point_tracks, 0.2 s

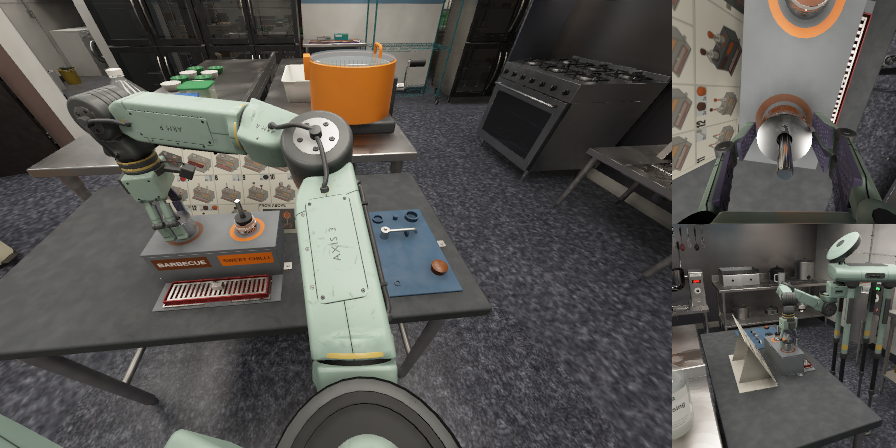R -371 -4 555, 0 72 69, 24 67 -70, 69. Base. Camera 1335, 0 -72 -69
0: (149.8, 177.6, 0.472)
1: (181.7, 209.2, 0.586)
2: (173.1, 234.5, 0.523)
base: (0.000, 0.000, 0.000)

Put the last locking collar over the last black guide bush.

0: (147.3, 173.7, 0.465)
1: (180.1, 206.4, 0.580)
2: (171.2, 231.7, 0.517)
